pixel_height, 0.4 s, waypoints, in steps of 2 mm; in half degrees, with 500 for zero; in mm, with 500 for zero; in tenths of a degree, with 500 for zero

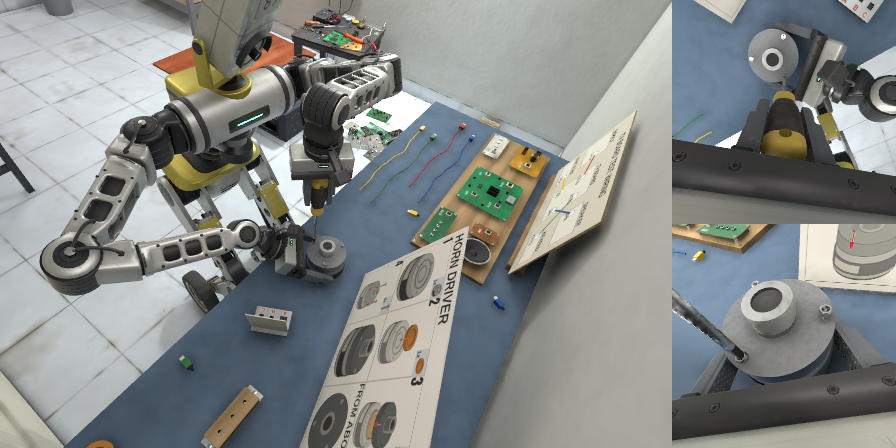R 48 733 494, 86 50 8, 9 0 -100, 92. L 19 546 517, 0 100 0, -99 0 -16, 33. Base. Camera 1538, 8 77 64, 99 -10 0

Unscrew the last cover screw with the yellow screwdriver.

R324260402500500500490 L317198494500429501485 B500500500
